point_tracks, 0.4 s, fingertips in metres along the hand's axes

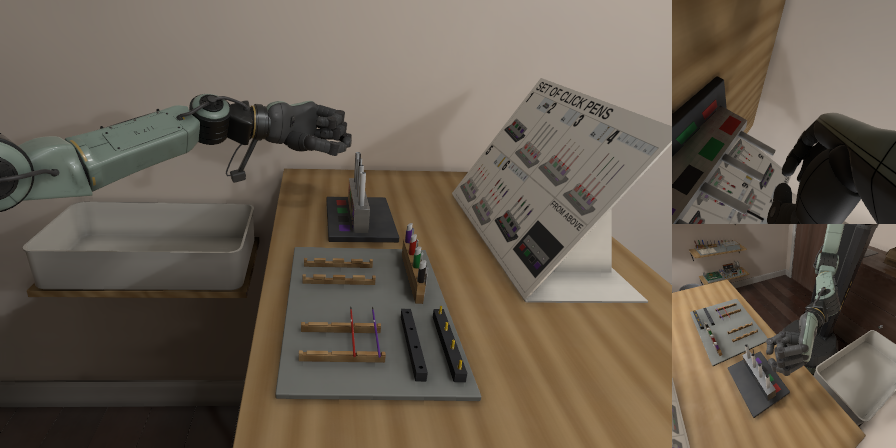R 27 -151 906, 93 30 -19, 31 -43 85, 3, tips 22 40 129, 24 72 131, 8 52 89, -13 48 79. Camera 1225, 3 -90 -43
0: (291.3, 127.4, 0.929)
1: (347.1, 145.8, 0.896)
2: (350.6, 142.3, 0.916)
3 thumb: (0.022, 0.040, 0.129)
4 index: (0.024, 0.072, 0.131)
5 middle: (0.008, 0.052, 0.089)
6 ring: (-0.013, 0.048, 0.079)

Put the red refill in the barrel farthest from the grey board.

0: (289.3, 124.5, 0.875)
1: (342.7, 156.8, 0.846)
2: (348.2, 151.4, 0.863)
3 thumb: (0.023, 0.039, 0.129)
6 ring: (-0.013, 0.048, 0.080)
